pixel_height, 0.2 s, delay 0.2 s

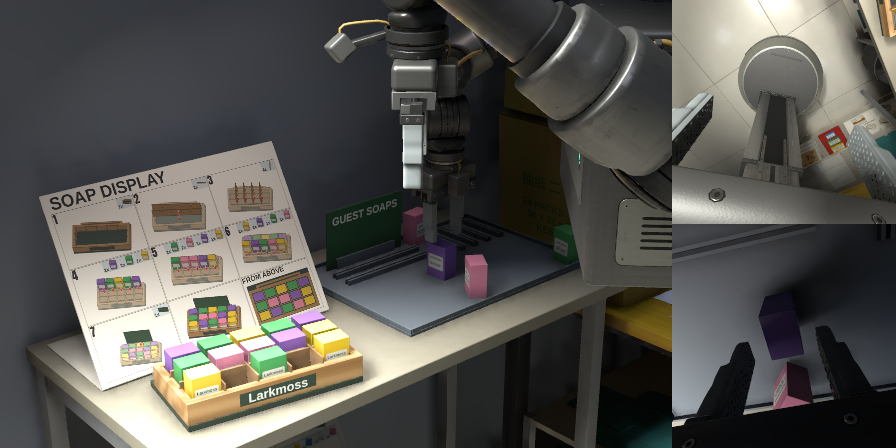R 174 729 1827, 0 100 0, 76 0 65, 51. L 82 393 1201, 0 100 0, 11 0 99, 110. Base. Camera 821, -1 36 93, 100 2 0

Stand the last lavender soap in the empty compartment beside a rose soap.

R441234083500501500496 L415159428 B500500500
